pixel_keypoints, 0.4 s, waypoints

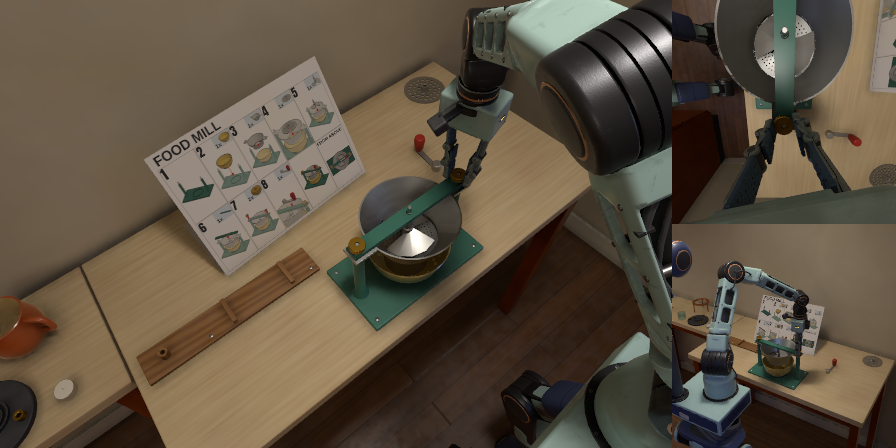R 231 -99 834, 8 57 82, -79 -47 40, 28. Base. Camera 850, -8 -57 -82

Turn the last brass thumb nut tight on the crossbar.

R631349501622428504620415496 B500500500
